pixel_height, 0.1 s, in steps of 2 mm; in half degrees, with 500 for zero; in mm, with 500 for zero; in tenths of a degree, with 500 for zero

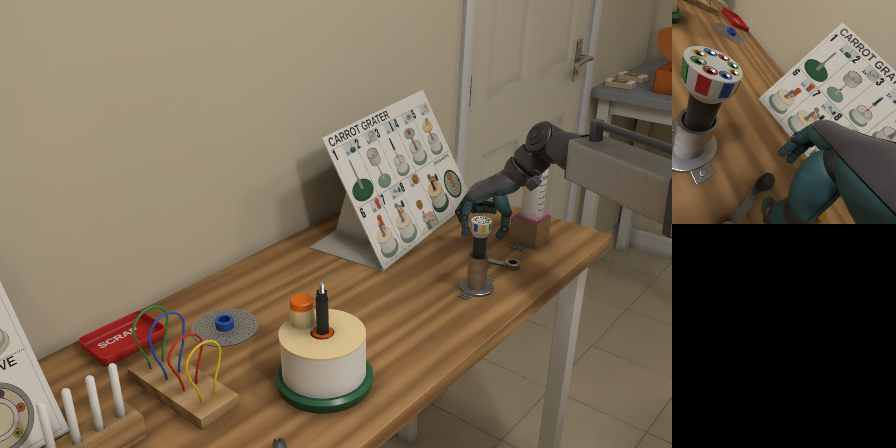R 294 685 1364, 0 100 0, -94 -1 33, 55, tips 15 13 122, 24 82 123, 6 82 123, -9 31 79, -18 32 70. Base. Camera 1635, -1 44 90, 100 2 0

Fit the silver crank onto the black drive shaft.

R480237466500500500489t500507500i500493500m500493500r500500499l500500501 B500500500
